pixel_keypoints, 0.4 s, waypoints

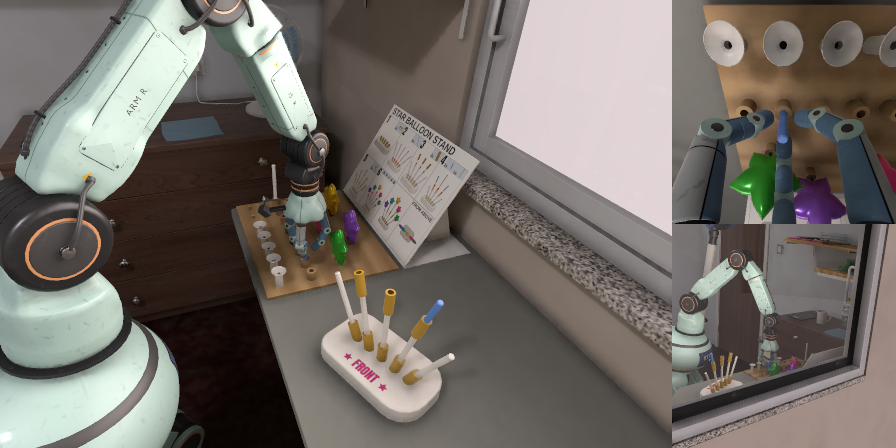R -71 53 977, -3 83 55, 16 -54 83, 25, tips 0 -21 147, 18 11 147, -18 10 147. Base. Camera 652, 3 -83 -56

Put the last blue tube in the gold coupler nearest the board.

R468466500467539504470526495t500505500i495497500m504497500 B500500500
